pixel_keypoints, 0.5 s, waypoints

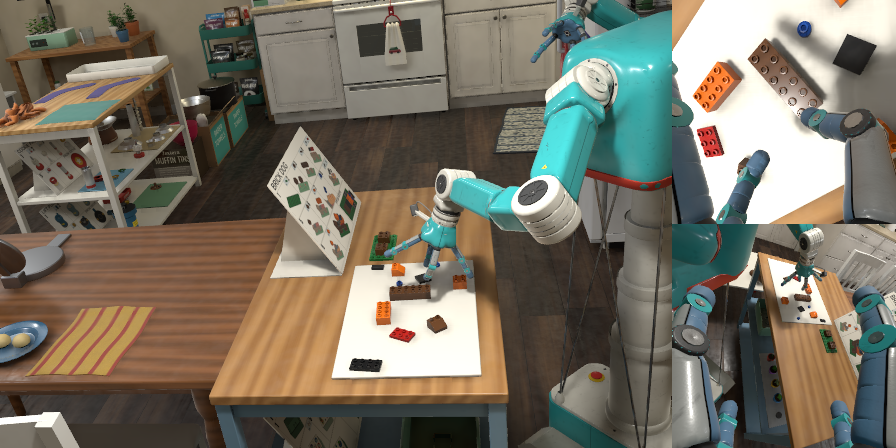R 578 -444 1802, -42 81 -40, -66 3 75, 126, tips 0 -73 123, 72 0 123, 0 72 123, -72 0 123. L 207 102 1571, -22 86 46, 11 -44 89, 40, tips 0 27 123, 96 0 109, 0 -27 123, -96 0 109. Base. Camera 912, -14 -88 -45

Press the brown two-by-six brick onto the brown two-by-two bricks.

L587503513581562514580583511t500502500i500500500m500498500r500500500 B500500500
